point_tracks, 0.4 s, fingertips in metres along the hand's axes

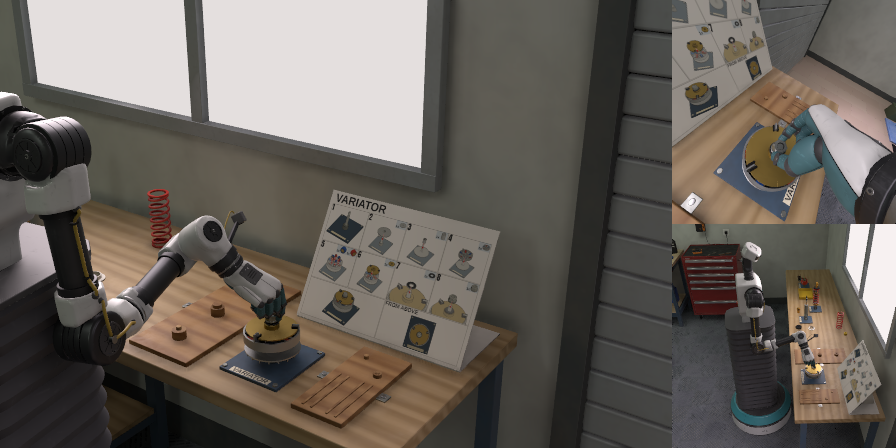R -133 185 1875, 14 77 62, 90 17 -40, 8, tips 18 30 124, 17 62 126, 6 45 63, -10 43 56, -22 42 51. Base. Camera 1028, 0 -92 -40
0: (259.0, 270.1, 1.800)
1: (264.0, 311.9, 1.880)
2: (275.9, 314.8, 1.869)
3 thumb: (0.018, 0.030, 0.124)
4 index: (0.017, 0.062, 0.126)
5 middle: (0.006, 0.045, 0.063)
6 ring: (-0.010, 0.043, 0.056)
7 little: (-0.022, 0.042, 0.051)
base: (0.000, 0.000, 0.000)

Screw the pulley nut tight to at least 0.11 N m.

0: (266.0, 268.9, 1.800)
1: (260.9, 312.8, 1.875)
2: (279.9, 313.3, 1.872)
3 thumb: (0.015, 0.021, 0.124)
4 index: (0.018, 0.073, 0.126)
5 middle: (0.006, 0.044, 0.067)
6 ring: (-0.010, 0.042, 0.059)
7 little: (-0.021, 0.041, 0.054)
